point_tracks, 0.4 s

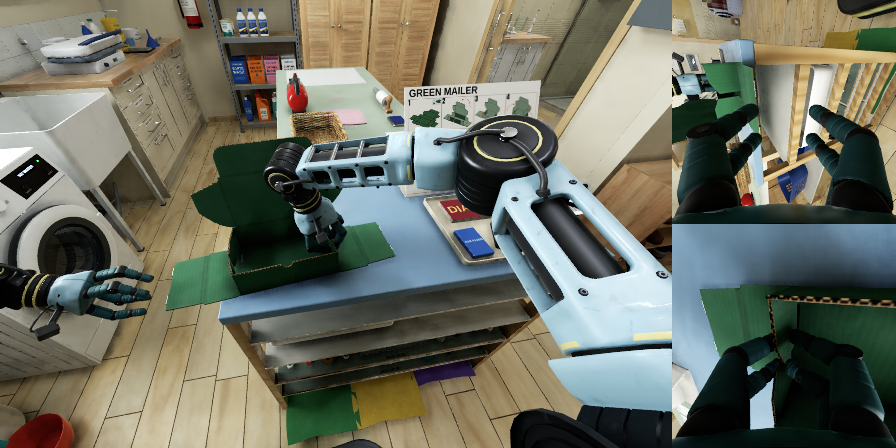R -11 42 589, 32 61 73, -90 43 3, 0, tips 18 -1 128, 19 12 128, -19 5 126, -19 -7 128. L -413 152 536, 85 20 49, -46 71 53, 52, tips 18 34 131, 19 -34 131, -19 -34 131, -19 34 131. Base. Camera 1354, 0 -72 -69
0: (310.2, 207.2, 0.502)
1: (334.1, 239.1, 0.589)
2: (326.4, 242.7, 0.589)
3: (0.018, -0.001, 0.128)
4: (0.019, 0.012, 0.128)
5: (-0.019, 0.005, 0.126)
6: (-0.019, -0.007, 0.128)
10: (63.3, 290.8, 0.477)
11: (140.0, 303.6, 0.555)
12: (142.0, 284.6, 0.517)
13: (0.018, 0.034, 0.131)
14: (0.019, -0.034, 0.131)
15: (-0.019, -0.034, 0.131)
16: (-0.019, 0.034, 0.131)
base: (0.000, 0.000, 0.000)

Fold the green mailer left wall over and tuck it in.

0: (310.3, 208.2, 0.504)
1: (334.4, 239.5, 0.591)
2: (326.7, 243.2, 0.592)
3: (0.018, 0.020, 0.113)
4: (0.019, -0.015, 0.114)
5: (-0.019, -0.020, 0.109)
6: (-0.019, 0.023, 0.105)
10: (102.4, 299.3, 0.516)
11: (169.3, 309.2, 0.595)
12: (173.1, 291.2, 0.558)
14: (0.019, -0.035, 0.131)
